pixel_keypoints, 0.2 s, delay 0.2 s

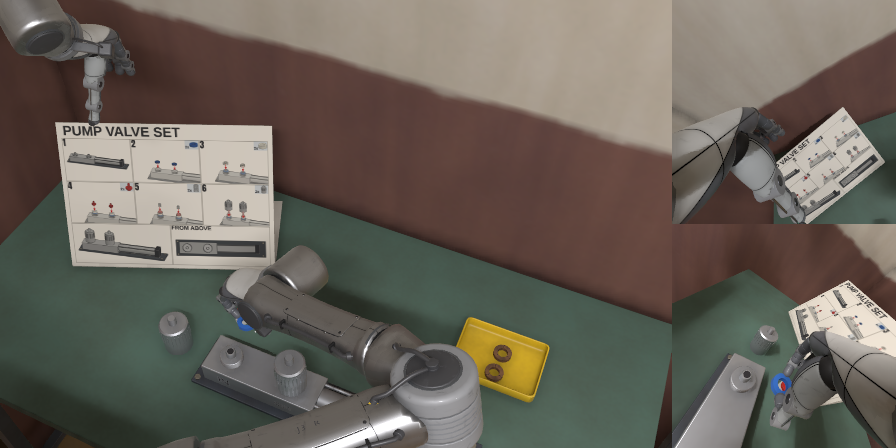R -158 173 1321, 0 64 77, -83 -43 35, 16, tips 16 28 122, 18 72 124, 7 48 71, -11 45 63. L -350 -206 1157, 1 65 76, -15 75 -64, 104, tips 9 10 133, 25 -112 135, 6 -113 135, -11 -113 131. Camera 1227, -1 -65 -76

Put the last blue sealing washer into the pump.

R384618484397679487387671483t500504499i501495499m500500501r500499501 L257205500263341500289265500
